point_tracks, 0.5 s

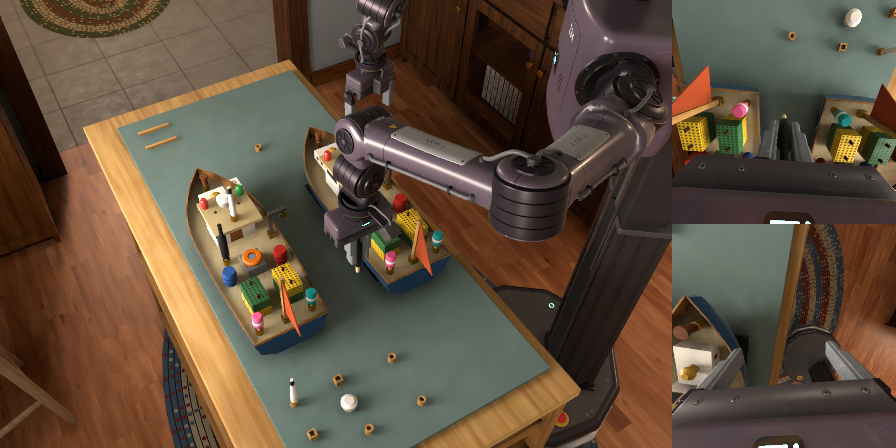R 77 -262 1573, 1 67 75, 72 -53 46, 110. L 40 55 1232, 1 67 75, -87 38 -32, 15. Base. Camera 1135, -1 -66 -75
0: (369.5, 67.1, 1.484)
1: (348.6, 123.2, 1.543)
2: (387.3, 97.9, 1.603)
10: (357.6, 208.5, 1.143)
11: (348.5, 257.1, 1.227)
12: (365.0, 249.7, 1.238)
base: (0.000, 0.000, 0.000)

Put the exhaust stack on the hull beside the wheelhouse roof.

0: (369.5, 66.9, 1.484)
1: (348.5, 123.0, 1.544)
2: (387.3, 97.8, 1.603)
10: (352.2, 148.7, 1.196)
11: (345.4, 198.4, 1.281)
12: (358.2, 193.0, 1.290)
